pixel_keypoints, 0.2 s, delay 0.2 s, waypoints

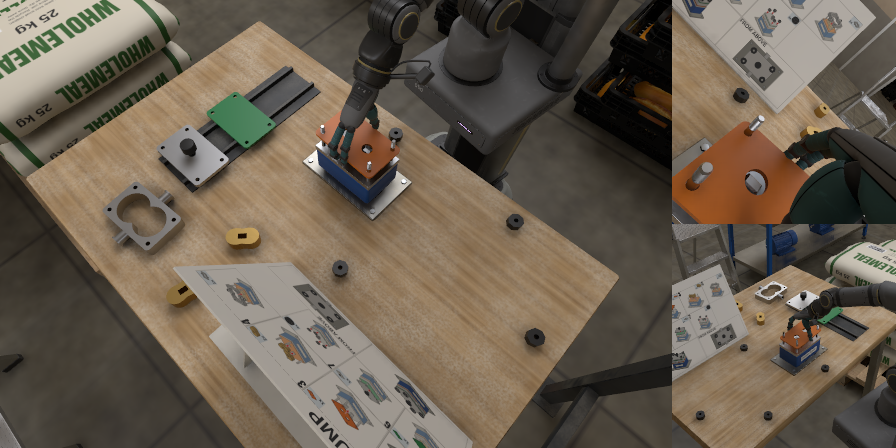R 42 -151 790, 9 46 88, -69 67 -28, 81, tips 11 -10 103, 20 87 104, 3 86 104. Base. Camera 1603, -2 -44 -90

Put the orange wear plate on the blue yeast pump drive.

R518313514537361510505404514t500512503i500495502m500494501
